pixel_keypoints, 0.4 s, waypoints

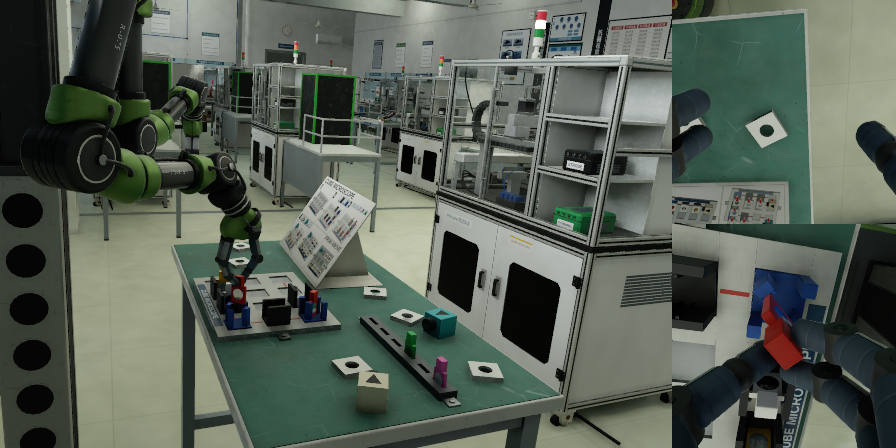R -211 114 1210, -9 98 19, -80 4 -60, 3, tips 0 -12 144, 12 12 146, -12 4 145. L -443 -184 1737, -7 97 24, -21 -25 95, 84, tips 0 52 146, 12 -50 147, -12 -50 147. Base. Camera 530, 7 -97 -24

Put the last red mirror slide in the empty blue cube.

R405502499405582500398583503t500503499i500495498m500500500 L357351500357406503356414497t500500500i500500500m500500500 B500500500
